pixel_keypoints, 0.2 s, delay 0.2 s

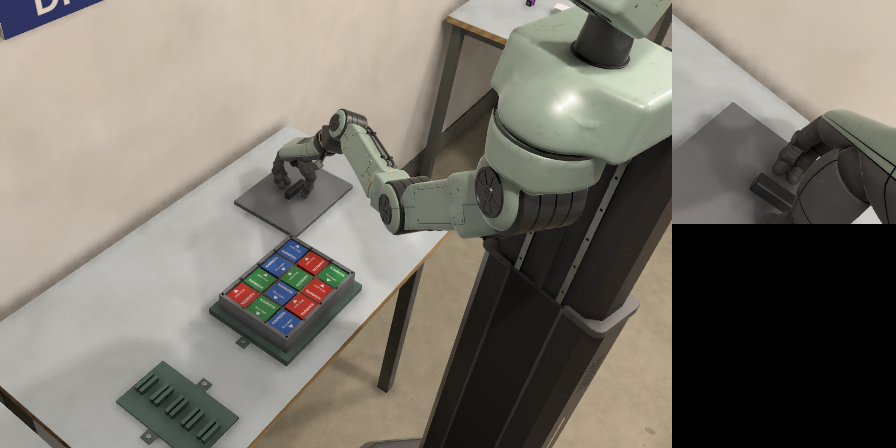R -105 -95 1773, -9 73 68, -81 -45 37, 44, tips 20 24 149, 31 86 150, 8 87 150, -13 49 80. Base. Camera 1189, 9 -72 -69

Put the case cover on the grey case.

R460387502466450503450438500t500507500i500489500m500492500r500500500 B500500500
